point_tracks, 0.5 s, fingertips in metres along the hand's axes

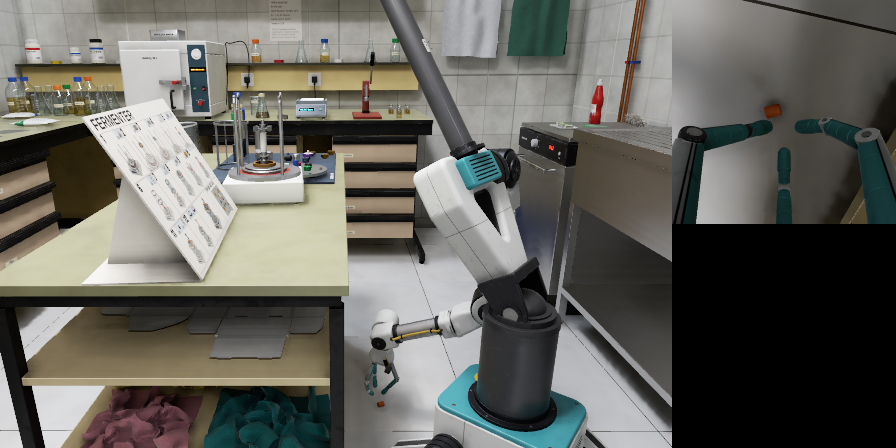R 144 580 1763, -6 88 47, -93 -21 28, 30, tips 0 -22 199, 18 10 200, -18 11 200. Base. Camera 1157, 0 -95 -30
0: (379.5, 362.8, 1.706)
1: (382.8, 390.7, 1.755)
2: (369.2, 386.3, 1.770)
3 thumb: (0.000, -0.022, 0.199)
4 index: (0.018, 0.010, 0.200)
5 middle: (-0.018, 0.011, 0.200)
base: (0.000, 0.000, 0.000)

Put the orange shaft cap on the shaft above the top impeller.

0: (377.7, 365.5, 1.726)
1: (383.7, 397.5, 1.749)
2: (371.5, 392.3, 1.778)
3 thumb: (0.000, -0.022, 0.200)
